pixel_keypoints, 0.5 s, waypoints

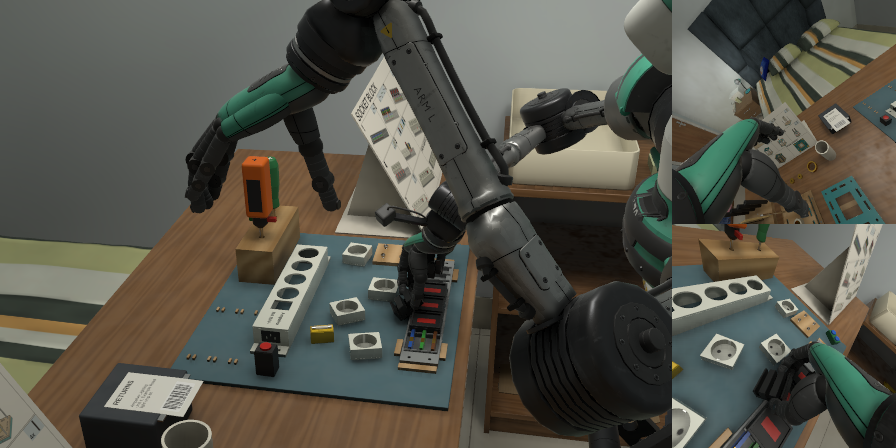R 129 120 1355, -10 94 32, -14 -34 93, 38, tips 15 21 124, 23 74 126, 6 74 125, -10 40 60, -21 40 54. L -63 -27 747, 3 89 46, 98 7 -19, 96, tips 15 12 123, 21 -106 124, 4 -106 125, -13 -107 122, -28 -104 102. Base. Camera 775, -3 -89 -45

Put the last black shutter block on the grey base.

R584494495577601500571585490t502528492i498484497m500485496r500501496l500500498 L423267500492459499374449499 B500500500
